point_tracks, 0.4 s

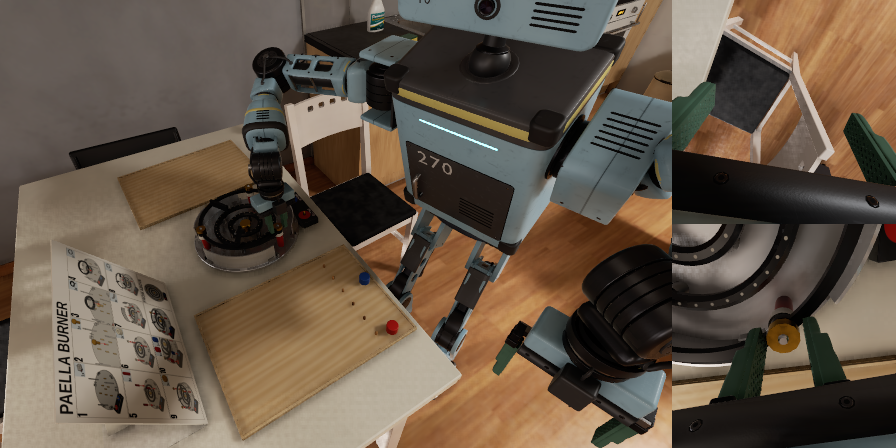R -169 4 1038, 1 71 70, 80 -42 42, 33. L 260 212 439, 1 72 70, 72 47 -50, 110. Base. Camera 815, -1 -72 -70
0: (271.0, 192.5, 0.954)
1: (268.7, 228.4, 1.027)
2: (284.5, 220.7, 1.049)
10: (595.7, 350.3, 0.355)
11: (606.1, 437.7, 0.406)
12: (497.0, 361.1, 0.471)
base: (0.000, 0.000, 0.000)

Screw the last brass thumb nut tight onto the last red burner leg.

0: (271.2, 192.5, 0.955)
1: (275.6, 231.1, 1.020)
2: (277.8, 218.4, 1.057)
10: (595.6, 350.4, 0.355)
11: (606.1, 437.8, 0.406)
12: (497.0, 361.2, 0.471)
